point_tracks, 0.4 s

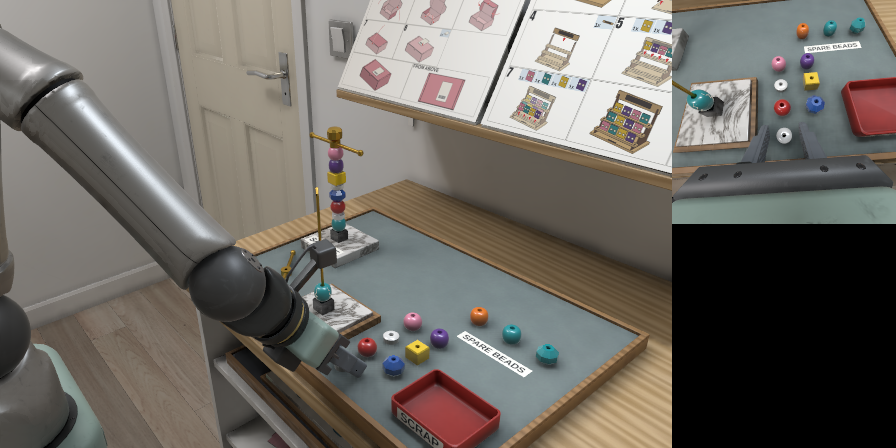R 9 170 754, 54 49 68, 62 33 -72, 42. Camera 525, -4 -90 -44
0: (286.5, 320.5, 0.672)
1: (327.6, 344.5, 0.776)
2: (357.6, 367.9, 0.732)

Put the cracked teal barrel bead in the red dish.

0: (276.3, 290.6, 0.660)
1: (319.4, 319.1, 0.764)
2: (349.5, 341.3, 0.720)
